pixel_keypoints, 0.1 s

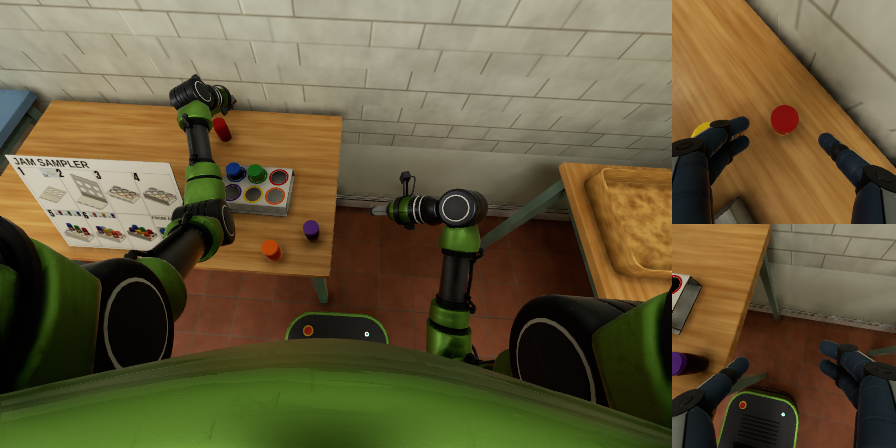R 148 -50 739, -12 -15 98, 98 -18 9, 76, tips 0 -47 145, 12 46 147, -12 46 147. L -396 -363 909, -39 -1 92, 71 -64 29, 75, tips 0 47 145, 12 -45 146, -12 -45 146. Base. Camera 821, 0 -41 -91

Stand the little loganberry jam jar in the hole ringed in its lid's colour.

R570477500535476499571466500t500500500i500500500m500500500 L381317526394326523368350521t500500500i500500500m500500500 B500500500
